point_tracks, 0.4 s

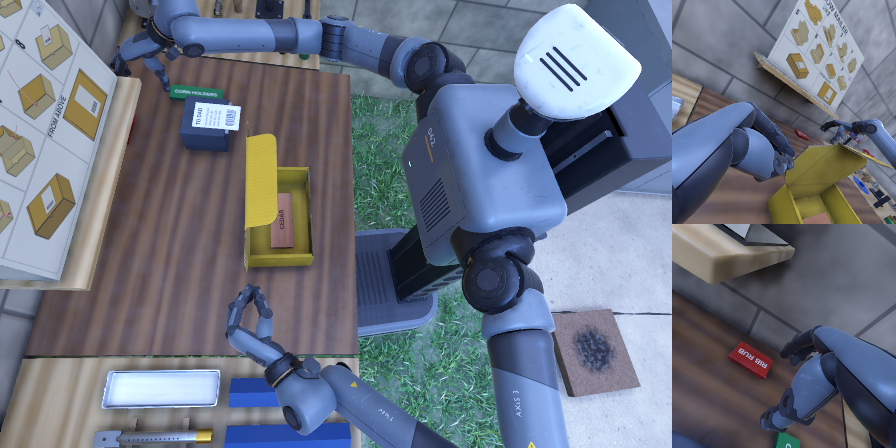R -466 -343 884, -21 49 85, -98 -8 -20, 78, tips 17 -1 124, 28 94 125, 6 94 125, -17 94 121. L -160 132 690, -6 -81 58, 98 7 20, 0, tips 16 -41 123, 24 -52 125, 6 -50 125, -13 -52 121. Base. Camera 1636, 16 -38 -91
0: (131.2, 37.1, 0.782)
1: (165.5, 85.7, 0.893)
2: (122.2, 79.2, 0.874)
3: (0.017, -0.001, 0.124)
4: (0.028, 0.094, 0.125)
5: (0.006, 0.094, 0.125)
6: (-0.017, 0.094, 0.121)
10: (246.4, 357.1, 0.621)
11: (256.5, 292.5, 0.692)
12: (245.8, 292.2, 0.688)
13: (0.016, -0.041, 0.123)
14: (0.024, -0.052, 0.125)
15: (0.006, -0.050, 0.125)
16: (-0.013, -0.052, 0.121)
base: (0.000, 0.000, 0.000)

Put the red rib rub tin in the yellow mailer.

0: (123.7, 54.7, 0.832)
1: (157.2, 98.3, 0.944)
2: (115.8, 92.4, 0.924)
3: (0.016, -0.001, 0.124)
6: (-0.016, 0.094, 0.121)
10: (246.2, 357.2, 0.621)
11: (256.4, 292.5, 0.692)
12: (245.6, 292.3, 0.688)
13: (0.017, -0.043, 0.122)
14: (0.024, -0.049, 0.124)
15: (0.006, -0.050, 0.124)
